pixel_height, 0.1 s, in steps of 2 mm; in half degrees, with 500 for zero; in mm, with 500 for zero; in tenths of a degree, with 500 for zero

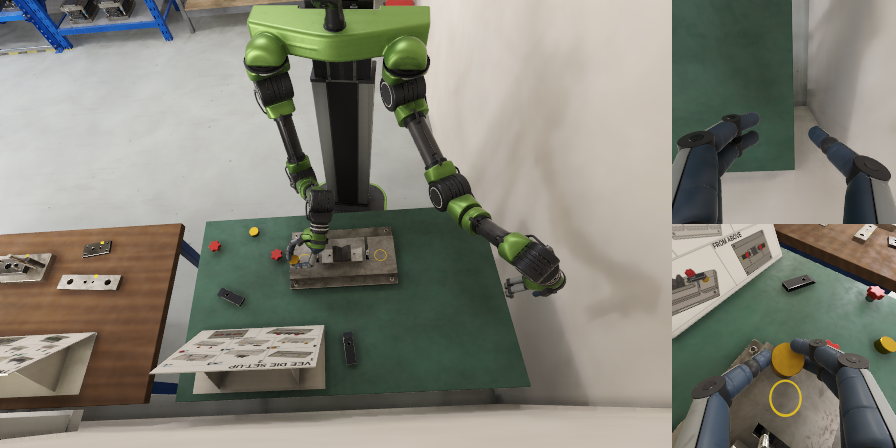R -204 1036 422, -66 66 -36, -60 -18 78, 23, tips 0 -20 144, 12 15 145, -12 25 147. L 490 965 277, 0 100 0, 99 0 -10, 53, tips 0 36 146, 12 -34 147, -12 -34 147. Base. Camera 1997, -5 88 47, 100 6 0

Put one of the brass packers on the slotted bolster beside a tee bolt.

R302254472499510501485t500511496i500497499m500484495 L523291516500500500501t500500500i500500500m500500500 B500500500
